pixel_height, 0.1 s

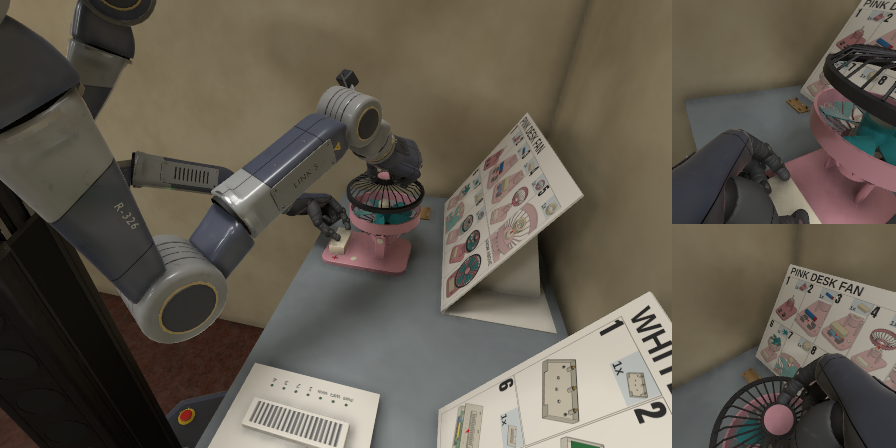R 90 286 624, -15 81 56, 97 0 25, 19, tips 16 23 124, 18 70 125, 6 45 63, -10 43 56, -22 42 51. L -3 444 671, 62 70 -36, -52 2 -85, 20, tips 20 -22 124, 17 -71 125, 6 -44 73, -9 -40 64, -21 -40 58. Base. Camera 490, -2 54 84, 100 3 0

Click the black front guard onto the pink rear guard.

R387173204500499500485t503531489i502469488m500500500r500500500l500500500 L338235035499501503504t496502500i498498500m500500499r500500500l500500500 B500500500
